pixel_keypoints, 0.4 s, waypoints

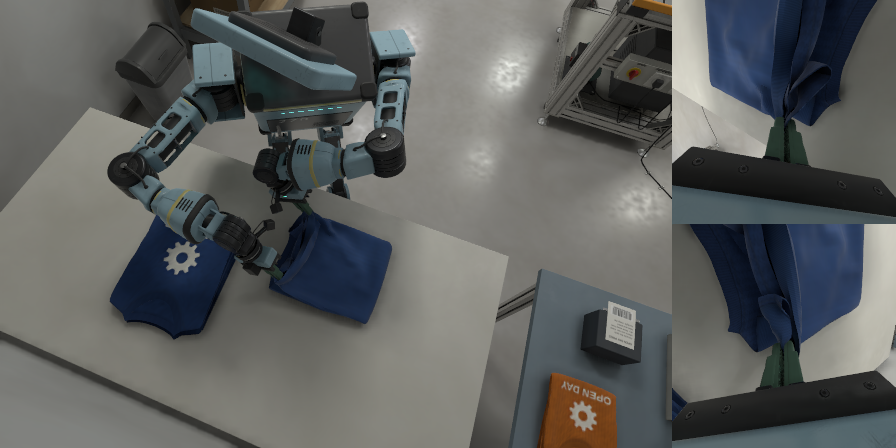R -166 141 1105, 41 57 71, 83 8 -55, 4. L -88 -41 1192, 43 53 73, -82 -9 56, 3. Base. Camera 1159, 4 -42 -91

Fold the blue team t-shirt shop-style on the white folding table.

R414544491436577490440578494 L449440497468475495472476499 B500500500
